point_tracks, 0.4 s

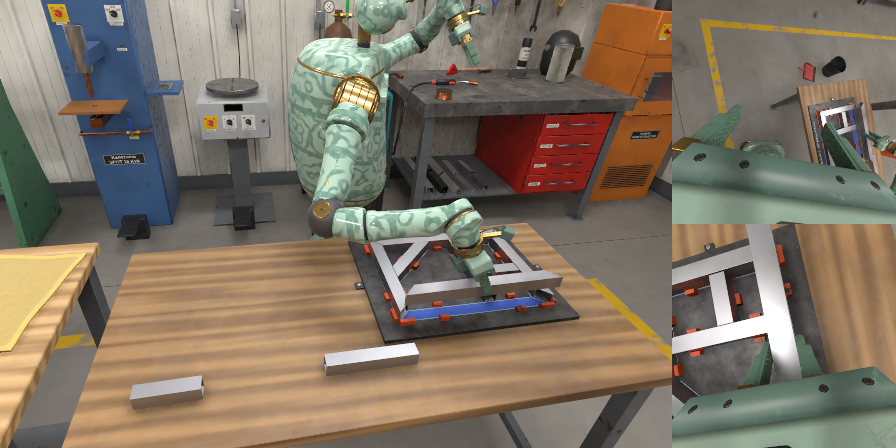R 348 139 997, 43 71 56, 18 54 -82, 32. L 459 -538 1393, 45 88 18, -22 30 -93, 110. Base. Camera 739, 3 -84 -54
0: (468.9, 247.5, 0.930)
1: (476.5, 274.6, 1.018)
2: (486.7, 289.0, 0.976)
10: (459.2, 25.8, 1.371)
11: (475.2, 59.5, 1.333)
12: (471.7, 61.7, 1.453)
base: (0.000, 0.000, 0.000)

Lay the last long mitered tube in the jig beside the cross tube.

0: (466.1, 255.9, 0.937)
1: (474.6, 284.2, 1.021)
2: (482.8, 295.7, 0.987)
10: (459.1, 25.8, 1.372)
11: (475.2, 59.5, 1.333)
12: (471.7, 61.7, 1.454)
